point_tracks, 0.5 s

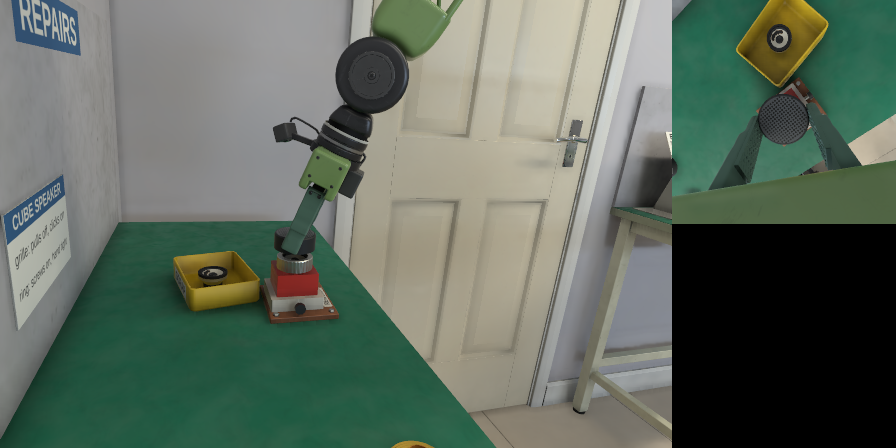R -57 23 629, -43 85 30, 12 -27 95, 57. Camera 302, 8 -96 -28
0: (330.4, 163.3, 0.594)
1: (288.2, 248.4, 0.593)
2: (299.5, 231.6, 0.666)

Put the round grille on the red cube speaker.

0: (331.6, 166.7, 0.598)
1: (290.2, 250.1, 0.601)
2: (300.3, 235.0, 0.666)
